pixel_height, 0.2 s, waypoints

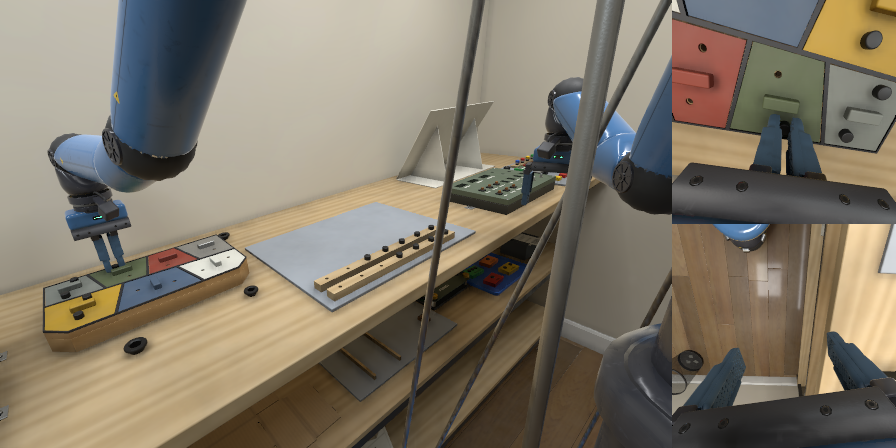R 471 275 731, 0 100 0, -78 0 62, 94. L -478 308 617, 0 100 0, -77 0 -63, 12. Base. Camera 364, -2 38 93, 100 6 0

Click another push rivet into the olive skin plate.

R550201088 L114262055500500500515 B500500500
